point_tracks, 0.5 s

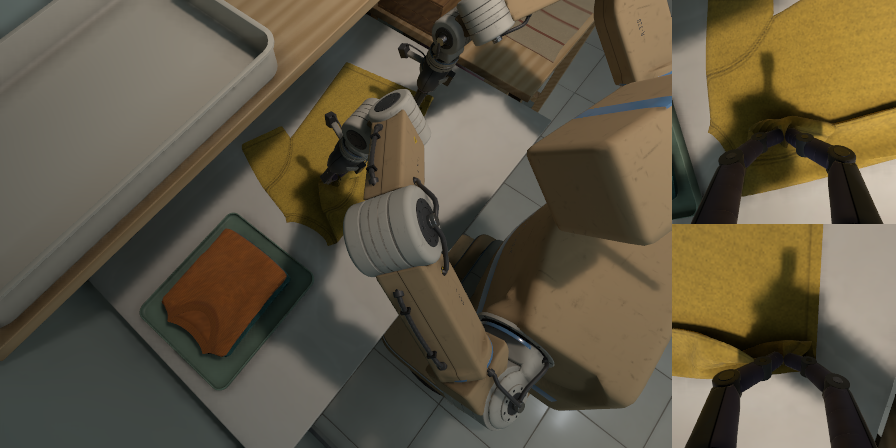R 193 -288 944, -10 26 96, 53 -80 27, 0, tips 0 -9 144, 0 7 144. L 3 -106 868, -21 22 95, 81 -51 30, 0, tips 0 9 143, 0 -7 144. Base. Camera 826, -6 -35 -93
0: (434.4, 68.3, 0.829)
1: (415.3, 103.4, 0.941)
2: (419.3, 97.3, 0.947)
3: (0.000, -0.009, 0.144)
4: (0.000, 0.007, 0.144)
10: (350.0, 152.8, 0.753)
11: (340.0, 171.9, 0.871)
12: (332.5, 176.3, 0.865)
13: (0.000, 0.009, 0.143)
14: (0.000, -0.007, 0.144)
base: (0.000, 0.000, 0.000)

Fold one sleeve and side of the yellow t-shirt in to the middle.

0: (434.5, 68.1, 0.827)
1: (415.3, 103.3, 0.940)
2: (419.4, 97.0, 0.945)
3: (0.000, 0.003, 0.138)
4: (0.000, -0.011, 0.135)
10: (349.4, 152.8, 0.754)
11: (339.5, 172.0, 0.871)
12: (332.0, 176.3, 0.865)
13: (0.000, -0.019, 0.125)
14: (0.000, 0.032, 0.114)
